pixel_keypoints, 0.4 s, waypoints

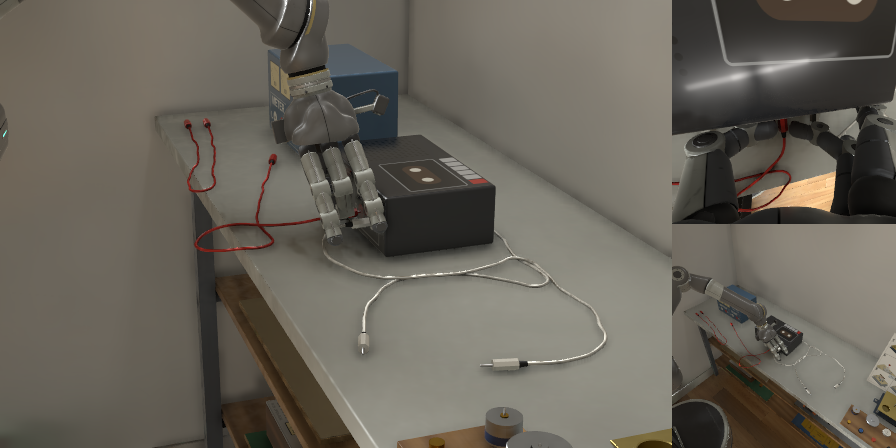R 8 -11 1563, 23 96 18, 18 14 -97, 13, tips 0 -20 158, 30 101 174, 0 16 159, -30 97 176. Base. Camera 571, -1 -94 -35

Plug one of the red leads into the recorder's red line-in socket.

R475366497496487495499491501t500504500i500524483m500494501r500528481 B500500500
